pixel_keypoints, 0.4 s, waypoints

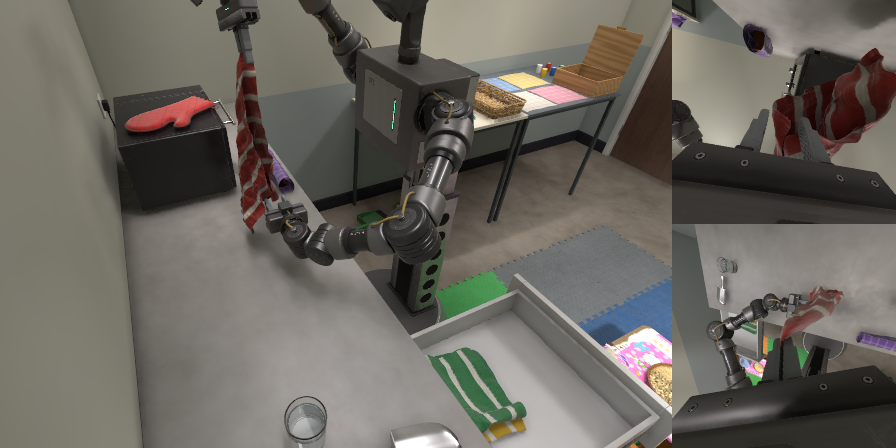R -209 -389 936, 17 94 29, -67 -10 73, 2. L -178 -67 1175, -42 -53 74, -91 26 -33, 42. Camera 1739, 0 -78 -63

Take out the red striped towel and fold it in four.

R399169500412251503410254497 L453492509431465510448459507
